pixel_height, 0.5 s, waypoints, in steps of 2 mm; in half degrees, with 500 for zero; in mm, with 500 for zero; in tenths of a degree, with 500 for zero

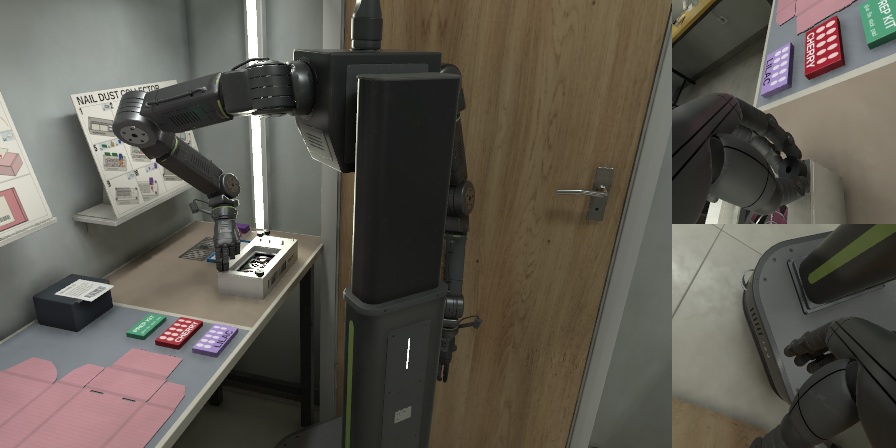R 343 889 1196, 29 82 49, -43 57 -70, 81, tips 13 -10 103, 18 89 104, 3 90 105, -11 90 102, -24 88 86. L -279 565 1151, 0 100 0, -23 0 97, 11, tips 15 -28 104, 21 -52 105, 4 -51 105, -9 -36 47, -18 -35 42. Base. Camera 1400, 1 36 93, 100 -2 0

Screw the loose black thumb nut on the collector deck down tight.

R448362255t500500500 L222265418500501500506t500504500i500496500m500496500r500501500l500500500 B500500500
